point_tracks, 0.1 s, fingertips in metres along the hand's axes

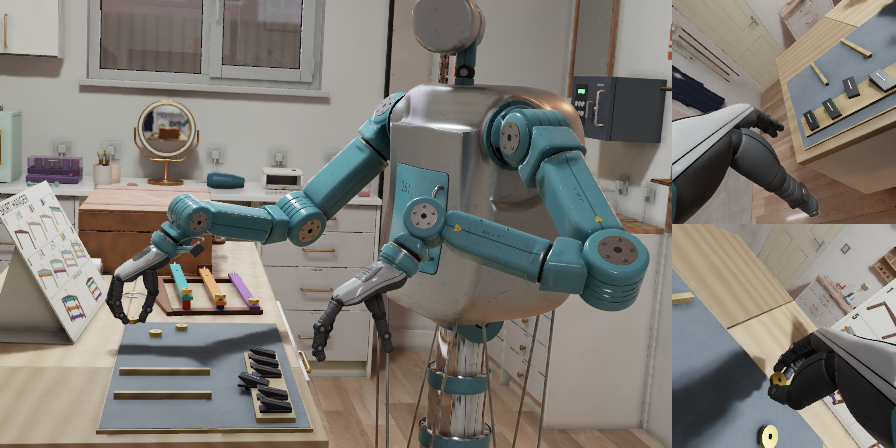R -388 177 1777, -6 99 16, -94 0 -33, 17, tips 15 32 124, 23 63 125, 6 64 125. L 28 190 1420, -5 99 15, 91 -2 41, 96, tips 15 12 123, 21 -106 124, 4 -106 125. Base. Camera 530, 5 -99 -15
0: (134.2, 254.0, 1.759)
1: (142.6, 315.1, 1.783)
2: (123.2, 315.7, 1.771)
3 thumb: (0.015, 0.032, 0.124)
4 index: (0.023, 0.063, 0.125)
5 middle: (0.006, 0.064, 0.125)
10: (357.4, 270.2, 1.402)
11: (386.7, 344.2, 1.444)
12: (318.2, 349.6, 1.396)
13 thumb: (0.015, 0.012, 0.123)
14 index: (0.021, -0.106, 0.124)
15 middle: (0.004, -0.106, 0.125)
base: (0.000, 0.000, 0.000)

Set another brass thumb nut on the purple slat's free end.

0: (134.3, 251.9, 1.758)
1: (138.7, 313.2, 1.780)
2: (127.2, 313.5, 1.773)
3 thumb: (0.015, 0.042, 0.121)
4 index: (0.023, 0.058, 0.124)
5 middle: (0.006, 0.058, 0.123)
10: (357.5, 270.1, 1.402)
11: (386.8, 344.1, 1.444)
12: (318.4, 349.4, 1.396)
